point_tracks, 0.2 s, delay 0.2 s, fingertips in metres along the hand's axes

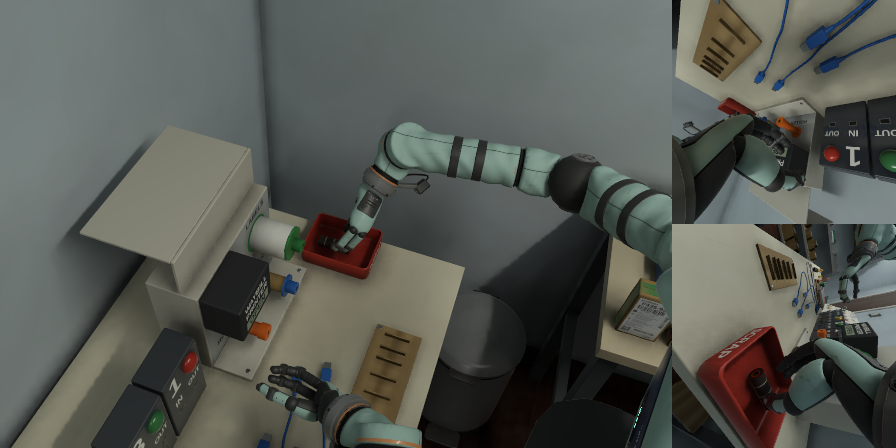R 15 24 1190, -47 45 76, -31 72 -62, 32, tips 12 17 104, 18 61 105, 3 62 105. L -87 213 871, -94 -29 20, -24 9 -97, 34, tips 13 -16 104, 18 -63 106, 4 -63 105. Base. Camera 968, 3 -65 -76
0: (377.3, 205.6, 1.100)
1: (347.2, 226.0, 1.206)
2: (338.8, 246.9, 1.174)
3 thumb: (0.012, 0.017, 0.104)
4 index: (0.018, 0.061, 0.105)
5 middle: (0.003, 0.062, 0.105)
10: (354.5, 413.1, 0.847)
11: (263.4, 388.6, 0.844)
12: (276.8, 375.4, 0.897)
13 thumb: (0.013, -0.016, 0.104)
14 index: (0.018, -0.063, 0.106)
15 middle: (0.004, -0.063, 0.105)
base: (0.000, 0.000, 0.000)

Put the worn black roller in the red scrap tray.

0: (384.2, 179.8, 1.050)
1: (352.1, 203.7, 1.156)
2: (343.4, 224.8, 1.124)
3 thumb: (0.013, 0.017, 0.104)
4 index: (0.018, 0.062, 0.105)
10: (354.4, 413.1, 0.846)
11: (263.3, 388.7, 0.844)
12: (276.8, 375.4, 0.897)
